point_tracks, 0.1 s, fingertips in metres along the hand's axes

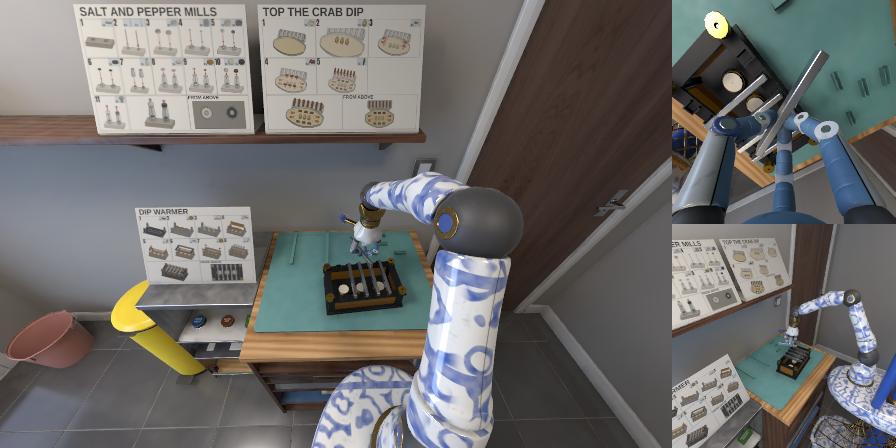R 98 95 779, -2 68 74, 87 -35 34, 3, tips 0 -16 146, 5 4 145, -5 4 145. Base. Camera 754, 0 -76 -65
0: (367.4, 227.4, 0.691)
1: (360.4, 251.6, 0.775)
2: (365.9, 249.0, 0.783)
3 thumb: (0.000, -0.016, 0.146)
4 index: (0.005, 0.004, 0.145)
5 middle: (-0.005, 0.004, 0.145)
base: (0.000, 0.000, 0.000)

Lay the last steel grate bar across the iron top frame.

0: (358.2, 232.2, 0.665)
1: (348.7, 258.1, 0.745)
2: (361.0, 254.5, 0.756)
3 thumb: (0.000, 0.009, 0.131)
4 index: (-0.023, -0.013, 0.119)
5 middle: (0.023, -0.013, 0.119)
